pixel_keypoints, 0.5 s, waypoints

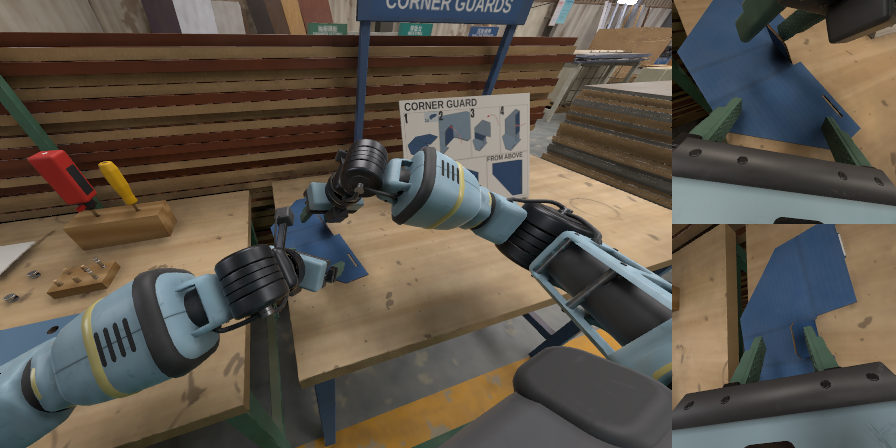R -47 -17 537, -45 35 82, 87 -3 49, 51. L -45 76 477, 27 3 96, 94 22 -27, 104. Base. Head -24 39. Camera 375, 0 -78 -62

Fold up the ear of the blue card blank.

R497457518465494516488493508 L452569518505569515453546513 B500500500
